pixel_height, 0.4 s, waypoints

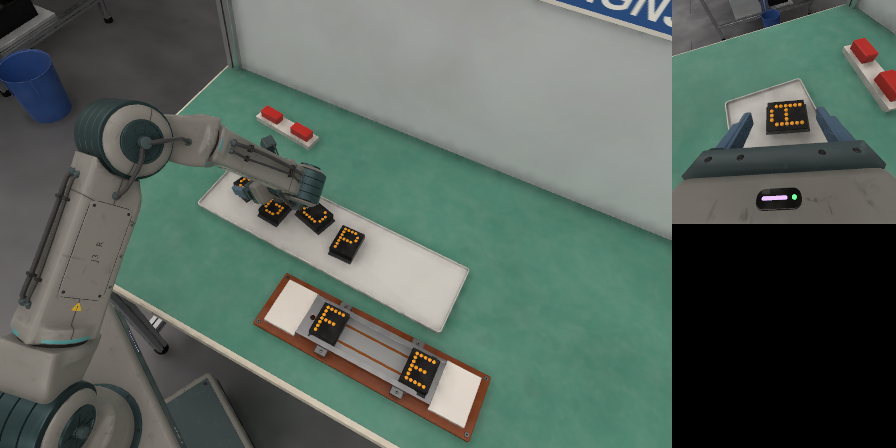R -156 837 665, -55 62 56, 72 0 70, 92. Base. Camera 900, 3 84 55, 100 -4 0

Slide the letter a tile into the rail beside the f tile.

R253176057500500500500
